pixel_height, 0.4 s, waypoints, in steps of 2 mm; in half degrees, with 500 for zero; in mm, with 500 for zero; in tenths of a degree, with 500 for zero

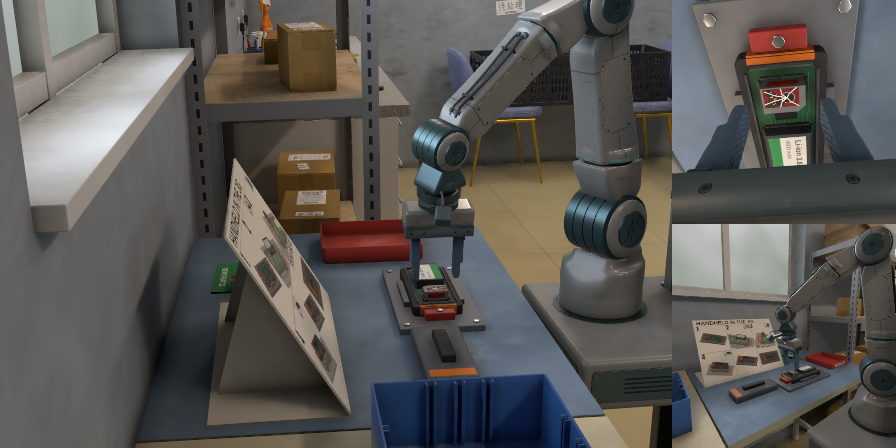R 151 530 1382, -1 99 17, -100 0 -6, 56. Base. Camera 1432, -1 31 95, 100 3 0

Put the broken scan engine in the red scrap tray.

R435274447500499500494 B500500500
